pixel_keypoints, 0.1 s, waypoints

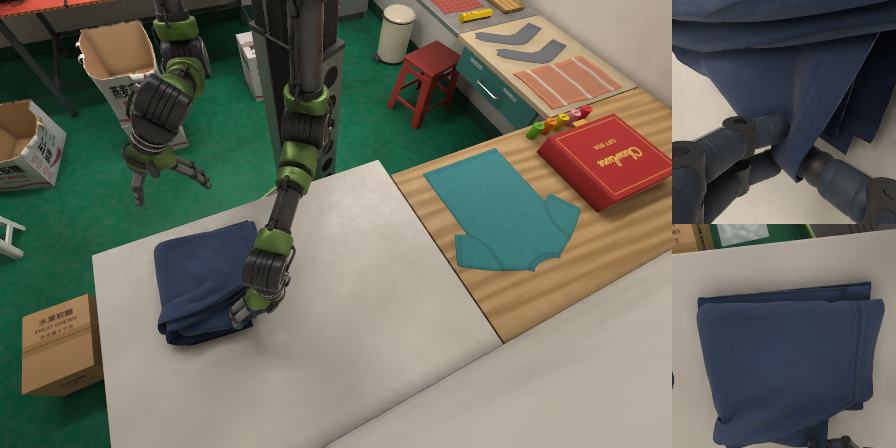R -377 -78 728, -5 49 87, 91 -33 24, 126, tips 0 -75 146, 12 74 147, -12 74 147. L -236 239 787, -62 64 45, 61 3 79, 0, tips 0 4 142, 12 -5 144, -12 -7 145. Base. Camera 865, 5 -50 -87

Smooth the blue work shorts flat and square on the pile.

R316405515t500504501i500496501m500496501 L430602500t500478486i500519490m500519491 B499500500
